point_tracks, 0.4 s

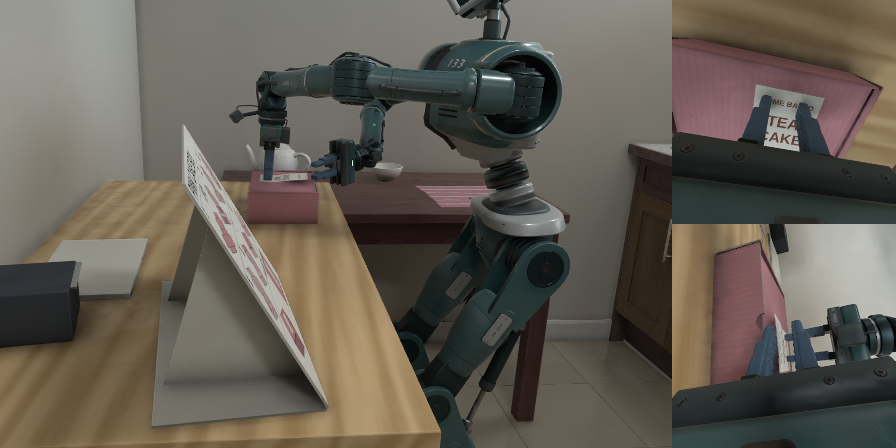R -46 -129 1542, -64 28 -72, -2 -94 -35, 19. L -162 -121 1530, -9 96 28, -7 -29 96, 30. Base. Camera 405, 3 -96 -28
0: (347.2, 159.2, 1.628)
1: (316.3, 177.2, 1.549)
2: (315.8, 161.5, 1.535)
10: (270.6, 122.4, 1.496)
11: (267.7, 170.4, 1.553)
12: (267.0, 174.8, 1.506)
base: (0.000, 0.000, 0.000)

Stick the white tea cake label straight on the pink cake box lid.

0: (351.2, 167.1, 1.642)
1: (322.9, 190.6, 1.563)
2: (322.5, 165.4, 1.541)
10: (270.5, 124.6, 1.497)
11: (267.7, 172.4, 1.554)
12: (266.9, 176.9, 1.506)
